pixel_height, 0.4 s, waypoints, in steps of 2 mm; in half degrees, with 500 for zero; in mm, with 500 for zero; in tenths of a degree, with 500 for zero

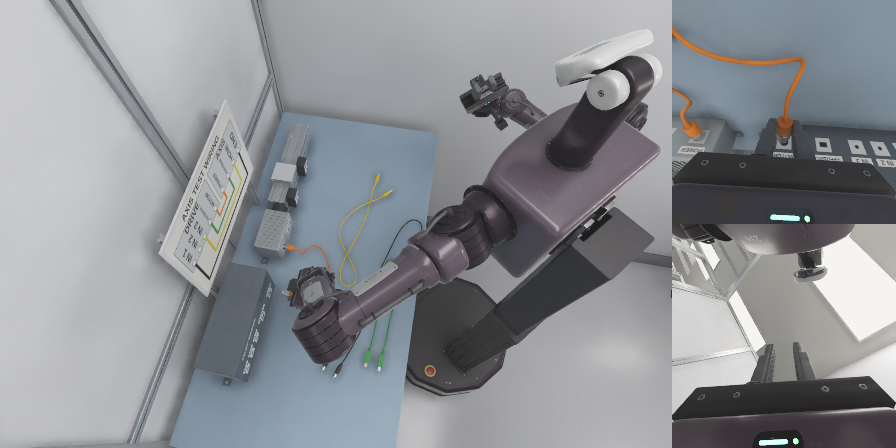R 319 753 733, -28 -83 -48, 86 -44 27, 24. L -183 1233 374, -46 88 11, -23 0 -97, 20. Base. Camera 2149, -4 90 44, 100 4 0

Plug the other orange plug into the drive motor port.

R483084698500500500500 L287295450500498500480 B500500500
